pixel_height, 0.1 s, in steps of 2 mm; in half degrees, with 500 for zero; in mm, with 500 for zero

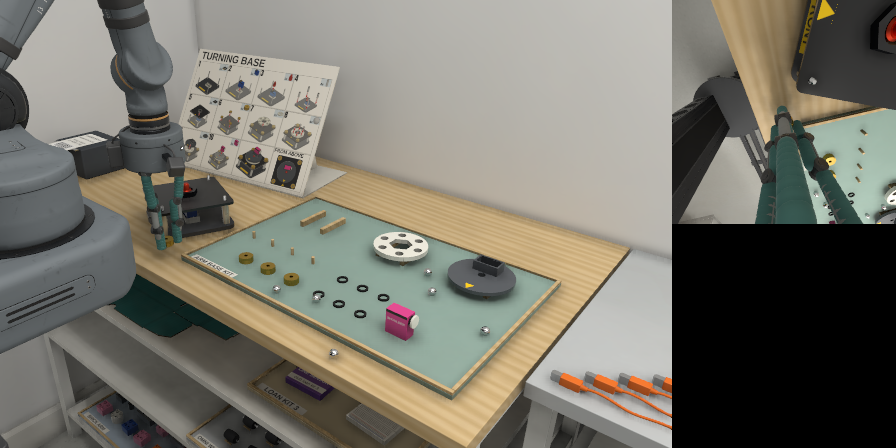R -298 478 938, 1 100 1, 17 -1 99, 23. Camera 1319, 0 43 90, 100 -1 0

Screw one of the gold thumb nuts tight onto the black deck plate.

R163212443500486500477
